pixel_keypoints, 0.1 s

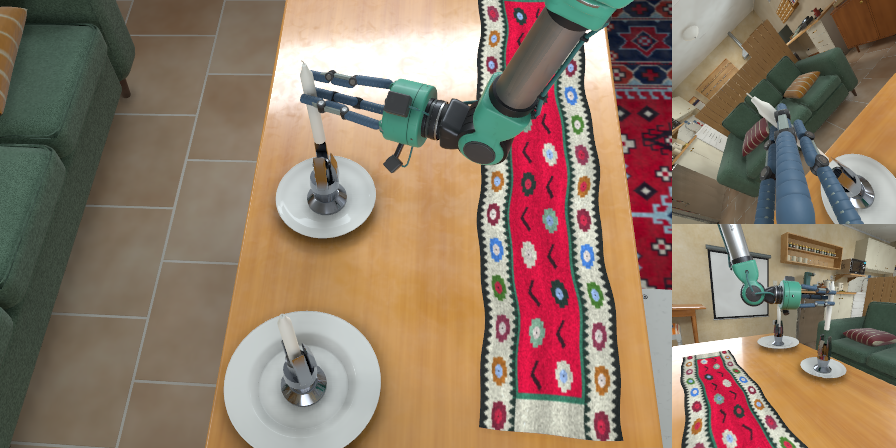R -35 -224 1291, -91 -28 30, 39 -80 46, 31. Camera 1828, -8 -54 -84

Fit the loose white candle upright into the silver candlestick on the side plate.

R545332509474318508484292505
